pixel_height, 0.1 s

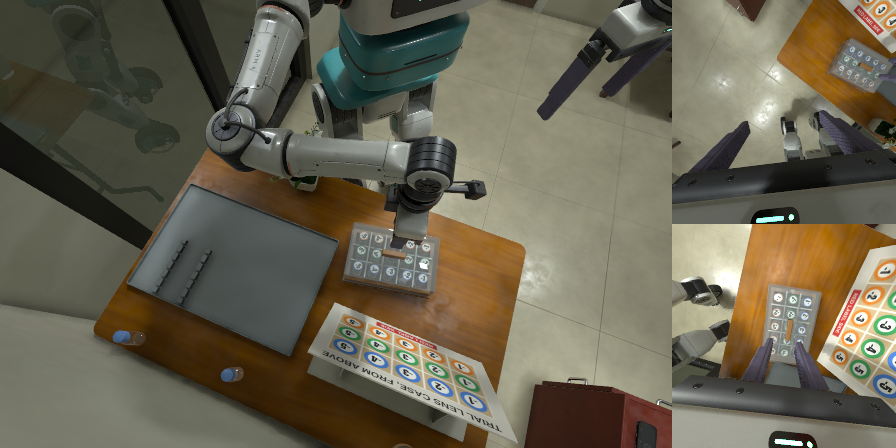R 133 663 246, 1 100 -1, -19 0 -98, 40. L 425 472 422, 0 100 0, -93 0 -38, 128. Base. Camera 852, 1 93 37, 100 -1 0

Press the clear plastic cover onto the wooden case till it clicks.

R392215212501500501500 L579097379 B500500500
